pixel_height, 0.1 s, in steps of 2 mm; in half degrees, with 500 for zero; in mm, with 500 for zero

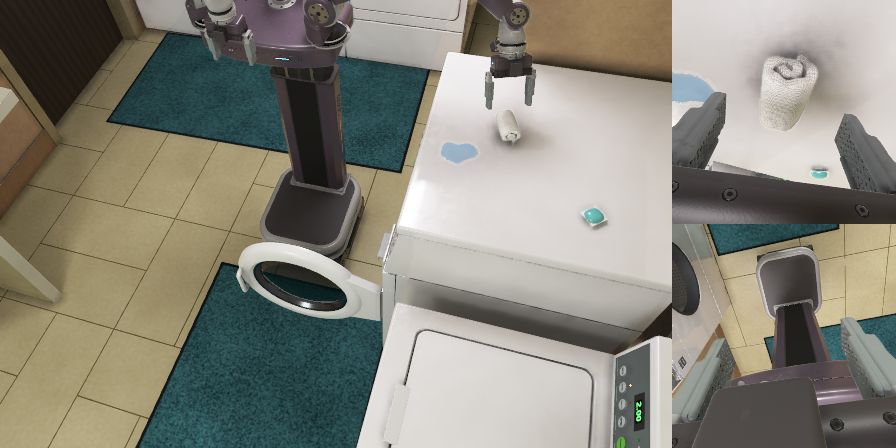R -342 968 1211, 0 100 0, -96 0 29, 94. L 387 1077 1097, 2 89 -45, 100 1 7, 94. Camera 2280, -6 83 56, 100 7 0

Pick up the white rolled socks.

R233055656 L509110594500500500500
